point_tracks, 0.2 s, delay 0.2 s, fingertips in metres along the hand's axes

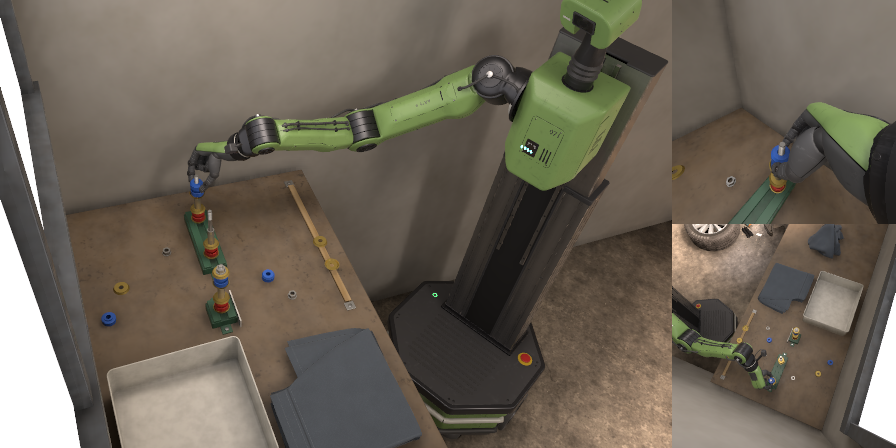R -331 -100 1621, -44 81 39, -70 -58 41, 15, tips 15 26 124, 15 67 125, 6 45 63, -10 43 56. Base. Camera 2109, 11 -68 -73
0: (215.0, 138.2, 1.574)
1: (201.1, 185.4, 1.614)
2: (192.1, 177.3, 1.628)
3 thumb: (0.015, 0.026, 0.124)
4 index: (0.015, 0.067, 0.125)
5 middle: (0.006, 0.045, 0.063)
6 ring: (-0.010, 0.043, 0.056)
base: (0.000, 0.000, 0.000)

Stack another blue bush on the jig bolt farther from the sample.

0: (215.0, 138.1, 1.574)
1: (207.9, 191.3, 1.603)
2: (185.6, 171.3, 1.639)
3 thumb: (0.016, -0.009, 0.124)
4 index: (0.016, 0.103, 0.124)
5 middle: (0.006, 0.043, 0.074)
6 ring: (-0.010, 0.040, 0.065)
